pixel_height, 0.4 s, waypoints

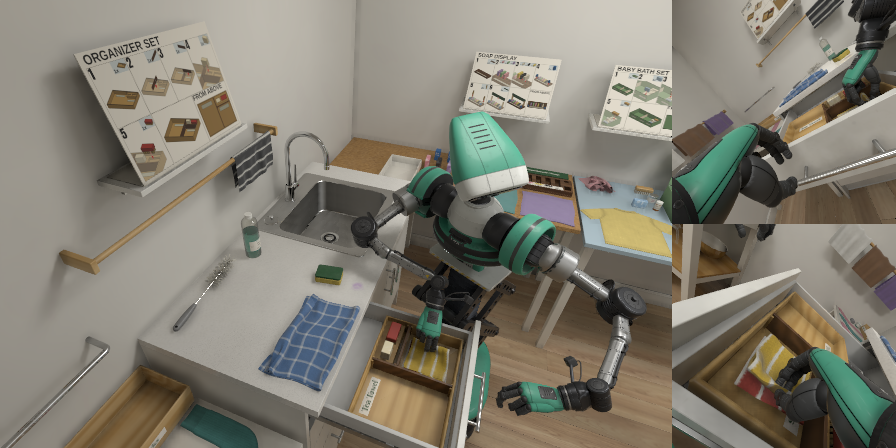R 332 1125 836, -3 100 -3, -32 -4 -95, 0, tips 17 43 122, 23 59 124, 6 58 123, -10 43 56, -22 42 51. L 480 1032 576, -49 87 7, 86 50 -11, 25, tips 15 -27 124, 24 -67 125, 6 -67 125, -10 -40 66, -21 -39 60. Base. Camera 1164, 1 59 81, 100 -1 0

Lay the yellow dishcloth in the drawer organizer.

R429345035500500500522t498485502i501506501m501508502r500498506l501498507 L506403132t500500500i500500500m500500500r500500500l500500500
